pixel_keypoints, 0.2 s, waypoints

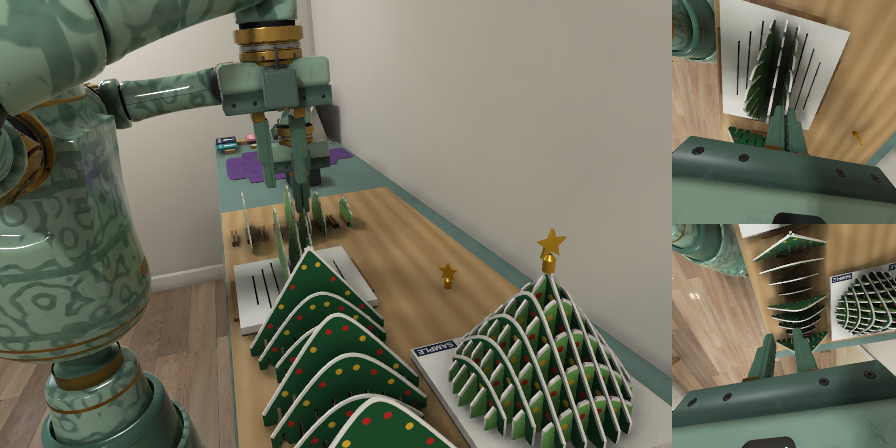R -58 -57 506, 7 92 38, 96 -17 24, 24. L -65 -35 858, 7 94 35, 96 -15 22, 2. Base. Camera 472, -8 -92 -38

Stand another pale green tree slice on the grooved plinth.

R435256502 L459384506469476505461477507 B500500500
